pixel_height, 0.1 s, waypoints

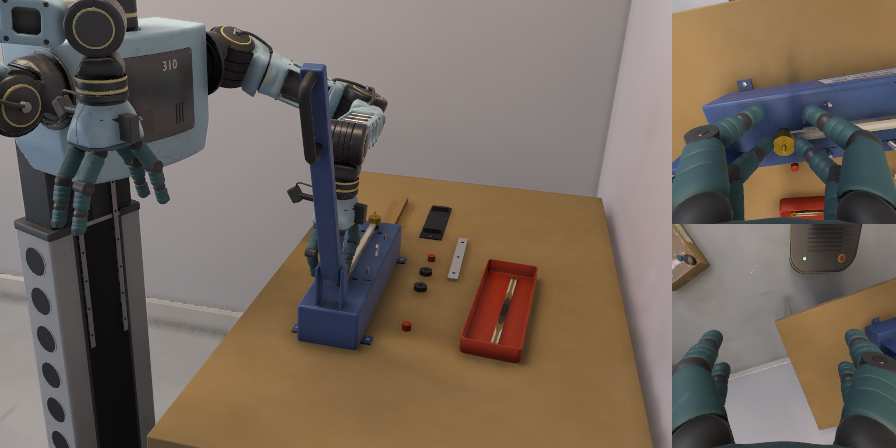R -270 336 854, 0 100 0, 57 0 82, 112, tips 19 -66 131, 19 66 131, -19 66 131, -19 -66 131. L 9 539 1118, -6 100 3, 41 0 91, 35, tips 19 26 131, 19 -26 131, -19 -17 133, -19 17 132. Base. Camera 640, 1 38 92, 100 -3 0

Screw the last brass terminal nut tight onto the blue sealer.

R112204304500500500500 L334263101500558500499t500500500i500500500m500517494r500482493 B500500500
